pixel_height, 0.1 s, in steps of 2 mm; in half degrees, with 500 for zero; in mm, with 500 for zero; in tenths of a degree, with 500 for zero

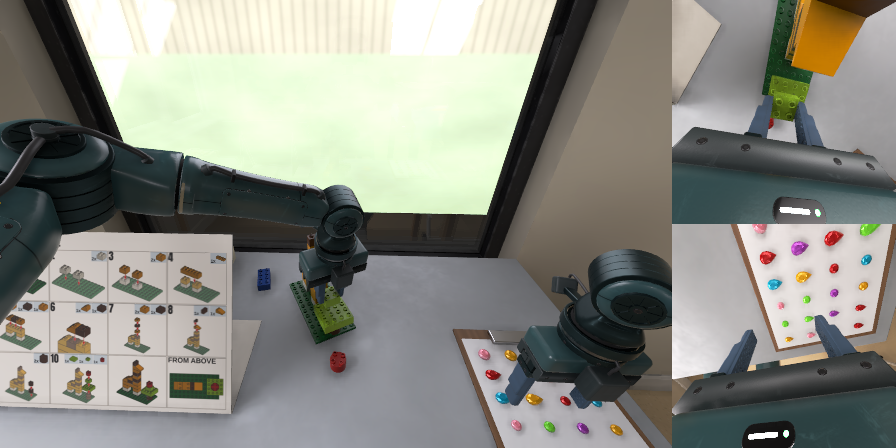R 296 404 203, 1 100 1, 100 -1 -5, 80. L -12 394 389, -8 98 19, 90 -1 43, 30. Base. Camera 1253, 0 52 86, 100 0 0

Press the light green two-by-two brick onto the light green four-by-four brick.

R546394425 L329292430500500500470
